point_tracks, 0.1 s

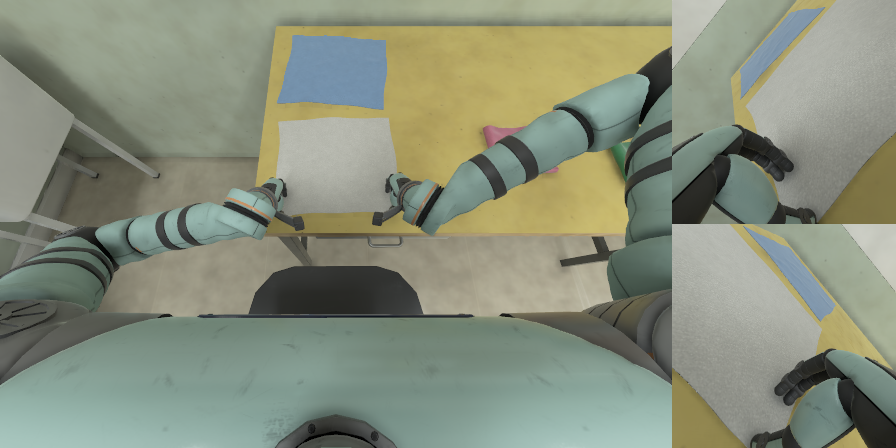R 137 -64 563, 0 31 95, -3 -95 31, 39, tips 13 11 105, 18 63 105, 4 63 105. L -134 -52 559, 0 31 95, 3 95 -31, 38, tips 12 -13 104, 18 -63 105, 3 -63 105. Base. Head 0 63. Camera 1325, 0 -32 -95
0: (403.7, 172.3, 0.448)
1: (391.1, 208.5, 0.553)
2: (388.7, 186.7, 0.572)
3: (0.013, 0.011, 0.105)
4: (0.018, 0.063, 0.105)
5: (0.004, 0.063, 0.105)
10: (267.3, 177.8, 0.445)
11: (280.4, 212.9, 0.550)
12: (281.5, 191.3, 0.568)
13: (0.012, -0.013, 0.104)
14: (0.018, -0.063, 0.105)
15: (0.003, -0.063, 0.105)
base: (0.000, 0.000, 0.000)
head: (-0.001, 1.100)

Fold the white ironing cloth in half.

0: (403.2, 171.3, 0.452)
1: (390.4, 203.9, 0.560)
2: (388.7, 189.0, 0.572)
3: (0.013, 0.016, 0.105)
4: (0.018, 0.058, 0.105)
5: (0.004, 0.059, 0.106)
10: (267.8, 176.9, 0.448)
11: (280.9, 208.3, 0.556)
12: (281.6, 193.6, 0.568)
13: (0.012, -0.018, 0.104)
14: (0.018, -0.058, 0.105)
15: (0.003, -0.058, 0.105)
head: (-0.002, 1.099)
